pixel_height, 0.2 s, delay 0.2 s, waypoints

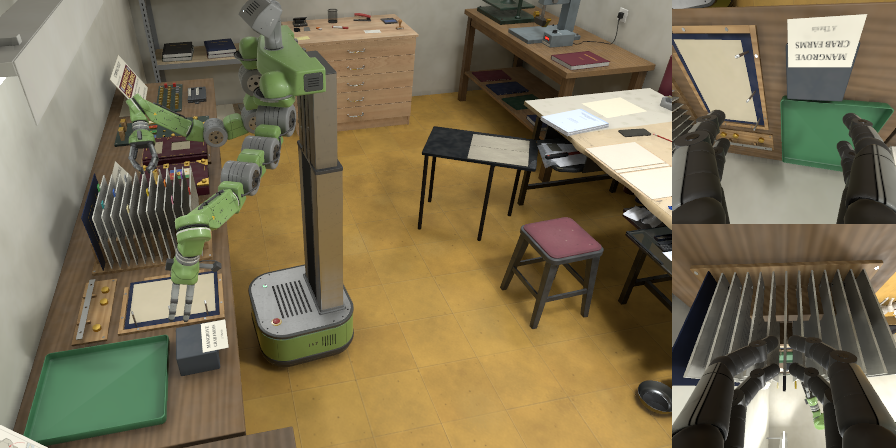R -727 1006 1762, 15 70 -70, 98 0 21, 10, tips 18 -13 147, 18 13 147, -18 13 147, -18 -13 147. L -436 1008 1078, -32 94 9, 18 16 -97, 126, tips 18 74 147, 18 -74 147, -18 -74 147, -18 74 147. Base. Camera 1208, -1 58 81, 100 1 0

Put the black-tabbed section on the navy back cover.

R144170201500500500499t500500501i500500500m500500500r500500500 L179294199500500500500r500500500 B500500500
